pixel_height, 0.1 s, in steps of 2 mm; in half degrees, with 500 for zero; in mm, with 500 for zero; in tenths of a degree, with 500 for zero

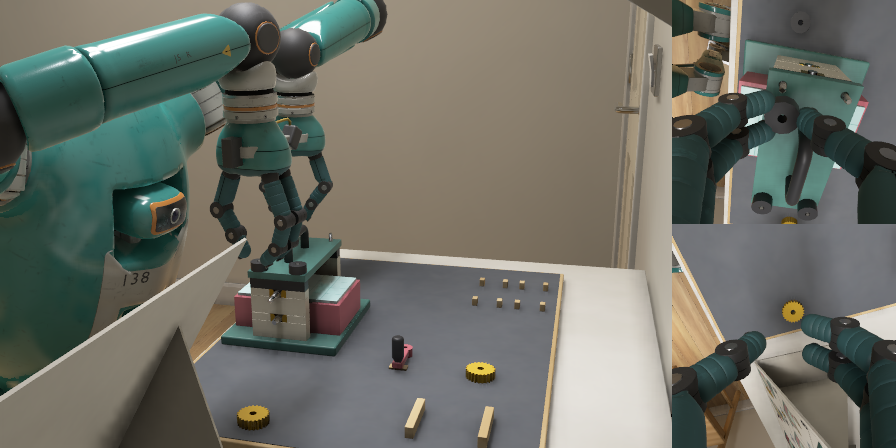R -95 275 886, 0 100 0, 86 0 -51, 24, tips 0 -21 146, 12 20 146, -12 20 147. L -69 313 1199, -3 100 2, 98 3 -18, 13, tips 0 16 145, 12 -14 147, -12 -13 146. Base. Camera 1285, -1 27 96, 100 2 0

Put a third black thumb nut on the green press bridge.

R257247505500500500501t500500500i500500500m500500500 L295209485500500500487t500481492i500515494m500513494 B500500500
